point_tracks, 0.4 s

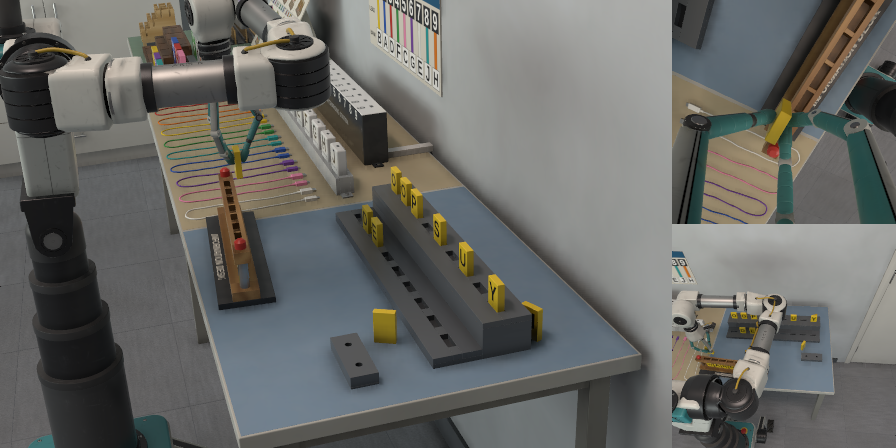R -198 -128 1854, 12 90 43, -98 18 -12, 6, tips 0 -16 199, 6 4 198, -4 4 198. Base. Camera 813, -6 -91 -42
0: (222.4, 97.8, 1.803)
1: (239.4, 155.7, 1.856)
2: (226.0, 158.1, 1.853)
3: (0.000, -0.016, 0.199)
4: (0.006, 0.004, 0.198)
5: (-0.004, 0.004, 0.198)
base: (0.000, 0.000, 0.000)

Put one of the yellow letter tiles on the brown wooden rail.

0: (210.7, 102.3, 1.824)
1: (226.2, 159.8, 1.876)
2: (216.0, 161.6, 1.874)
3: (0.000, -0.002, 0.195)
4: (-0.002, -0.005, 0.194)
5: (0.004, -0.008, 0.193)
